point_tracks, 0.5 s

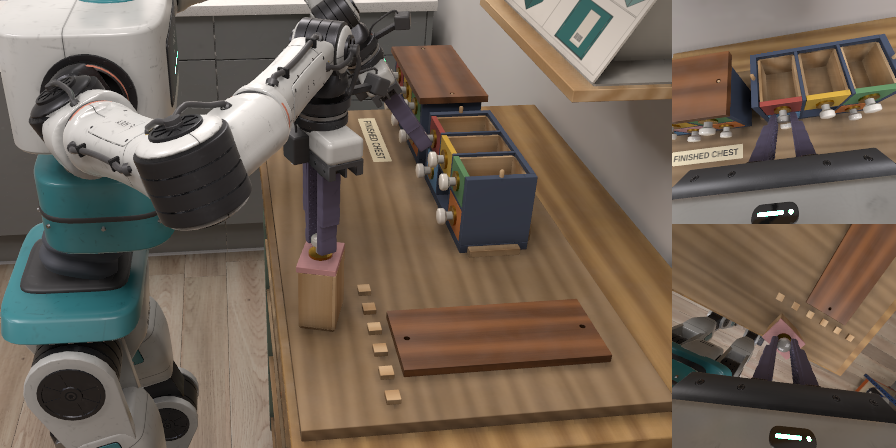R -20 19 1104, -1 86 51, 47 46 -76, 23. L 142 -145 1427, 56 67 49, 13 51 -85, 24. Base. Camera 724, 2 -86 -51
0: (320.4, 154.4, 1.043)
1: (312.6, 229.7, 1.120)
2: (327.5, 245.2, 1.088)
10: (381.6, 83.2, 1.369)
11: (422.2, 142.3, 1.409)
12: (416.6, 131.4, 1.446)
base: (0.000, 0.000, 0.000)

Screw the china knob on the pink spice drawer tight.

0: (320.7, 158.5, 1.044)
1: (320.8, 237.0, 1.114)
2: (319.1, 245.1, 1.097)
10: (382.8, 83.5, 1.369)
11: (422.1, 139.5, 1.418)
12: (419.6, 134.5, 1.435)
